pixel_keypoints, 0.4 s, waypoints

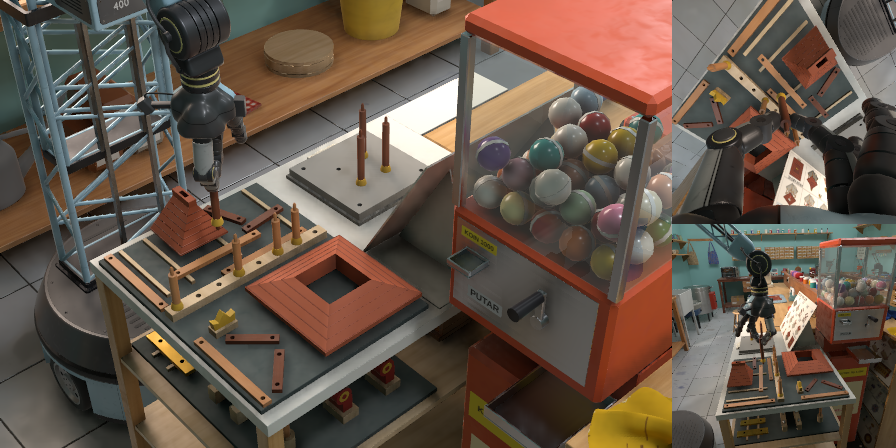R -201 -82 1721, 2 75 66, 8 -66 75, 7, tips 0 -15 175, 30 107 170, 0 15 177, -30 107 171. Camera 2041, -2 -79 -62

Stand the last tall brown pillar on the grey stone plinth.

R412284542416377542418366539t500517492i500490505m500473487r500496501
